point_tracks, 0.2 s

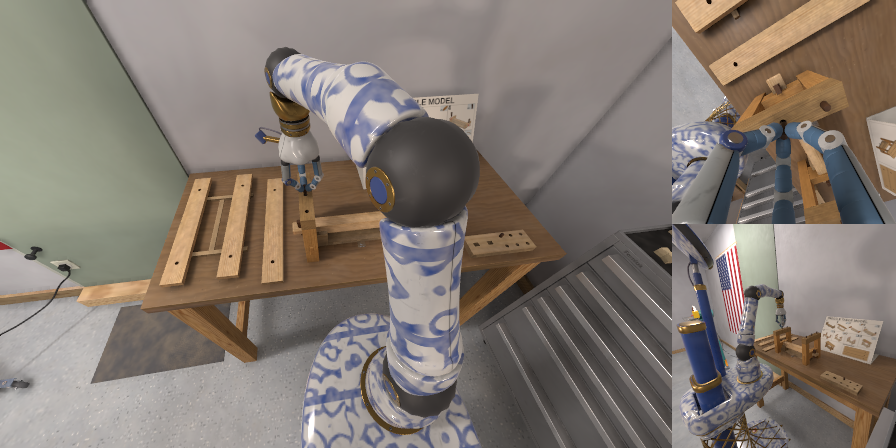R -79 -98 612, 1 63 78, 76 -51 40, 5, tips 0 -11 146, 9 5 147, -10 5 147. Base. Camera 642, 0 -63 -77
0: (296.9, 141.3, 0.519)
1: (299.1, 186.1, 0.607)
2: (307.3, 181.6, 0.617)
3: (0.000, -0.011, 0.146)
4: (0.009, 0.005, 0.147)
5: (-0.010, 0.005, 0.147)
base: (0.000, 0.000, 0.000)

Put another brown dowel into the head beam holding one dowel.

0: (297.1, 143.0, 0.522)
1: (300.1, 186.9, 0.612)
2: (306.5, 183.3, 0.620)
3: (0.000, -0.005, 0.144)
4: (-0.001, -0.001, 0.140)
5: (-0.001, 0.001, 0.142)
